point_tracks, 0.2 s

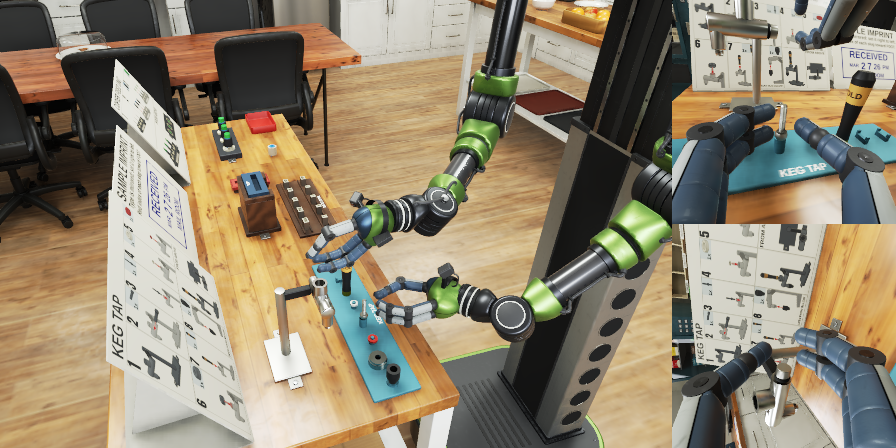R -31 60 901, -85 52 6, 35 47 81, 21, tips 0 -20 146, 12 19 146, -12 19 147. L 91 148 946, -100 8 -1, -6 -58 82, 18, tips 0 18 146, 12 -17 147, -12 -17 147. Base. Camera 735, -1 -82 -57
0: (374.4, 221.6, 0.893)
1: (313.6, 251.3, 0.884)
2: (322.2, 260.8, 0.918)
3: (0.000, -0.020, 0.146)
4: (0.012, 0.019, 0.146)
5: (-0.012, 0.019, 0.147)
10: (445.0, 295.6, 0.947)
11: (381.3, 293.7, 0.961)
12: (384.0, 307.7, 0.930)
13: (0.000, 0.018, 0.146)
14: (0.012, -0.017, 0.147)
15: (-0.012, -0.017, 0.147)
base: (0.000, 0.000, 0.000)

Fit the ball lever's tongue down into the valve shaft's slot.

0: (372.5, 206.9, 0.890)
1: (315.3, 242.3, 0.899)
2: (327.9, 251.8, 0.928)
10: (444.7, 295.9, 0.954)
11: (381.4, 294.0, 0.967)
12: (384.1, 307.8, 0.936)
14: (0.012, -0.016, 0.147)
15: (-0.012, -0.016, 0.147)
